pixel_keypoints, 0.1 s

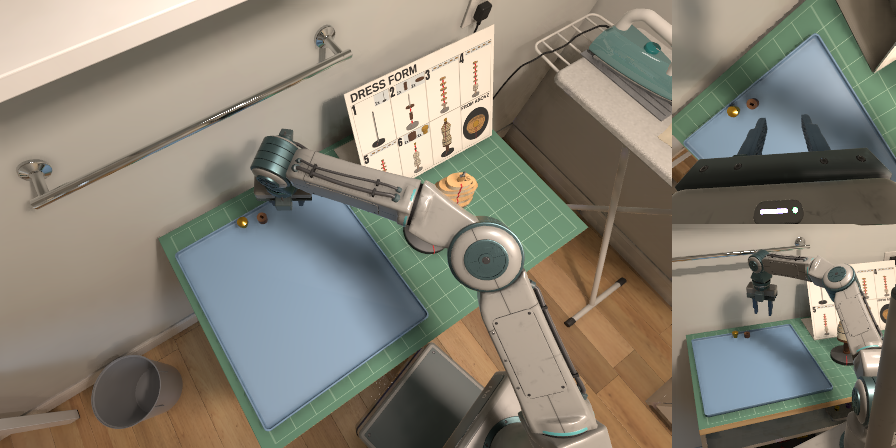R -108 -53 831, -4 22 97, 100 -1 5, 48. Camera 893, 1 -38 -92

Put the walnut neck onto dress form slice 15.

R431448545422474536450465542
